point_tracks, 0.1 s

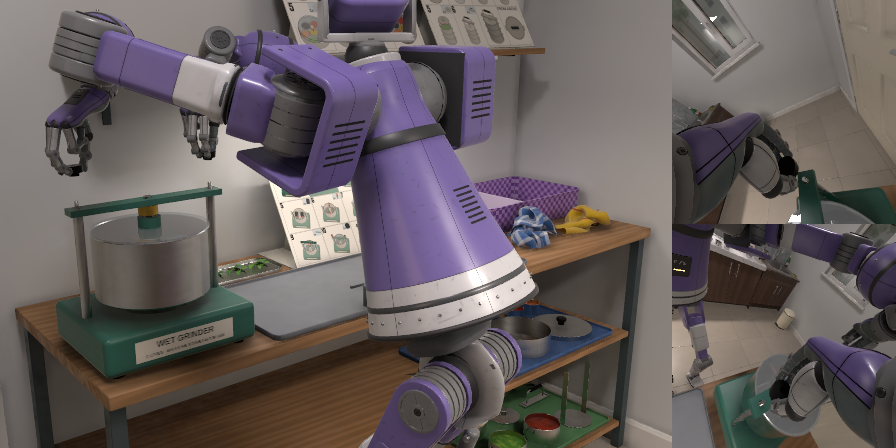R -257 -147 1491, 1 97 26, -27 25 -93, 24, tips 16 26 125, 23 64 125, 7 65 125, -10 43 56. L -467 -103 1328, 1 97 26, 54 -22 81, 23, tips 15 -25 124, 24 -63 126, 6 -63 125, -10 -43 56. Base. Camera 610, 0 -97 -26
0: (202.7, 88.1, 1.460)
1: (210.7, 147.4, 1.512)
2: (201.2, 150.9, 1.471)
3: (0.016, 0.026, 0.125)
4: (0.023, 0.064, 0.125)
5: (0.007, 0.065, 0.125)
6: (-0.010, 0.043, 0.056)
10: (64.7, 96.7, 1.297)
11: (81.3, 163.2, 1.345)
12: (61.1, 167.1, 1.310)
13: (0.015, -0.025, 0.124)
14: (0.024, -0.063, 0.126)
15: (0.006, -0.063, 0.125)
16: (-0.010, -0.043, 0.056)
base: (0.000, 0.000, 0.000)

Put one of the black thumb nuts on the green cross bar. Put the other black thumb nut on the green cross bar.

0: (202.8, 88.1, 1.460)
1: (209.2, 148.0, 1.505)
2: (202.9, 150.4, 1.478)
3: (0.019, 0.047, 0.118)
4: (0.021, 0.049, 0.120)
5: (0.006, 0.058, 0.122)
6: (-0.010, 0.044, 0.056)
10: (64.8, 96.7, 1.297)
11: (78.0, 163.9, 1.339)
12: (64.7, 166.4, 1.316)
13: (0.018, -0.047, 0.118)
14: (0.021, -0.047, 0.120)
15: (0.006, -0.057, 0.122)
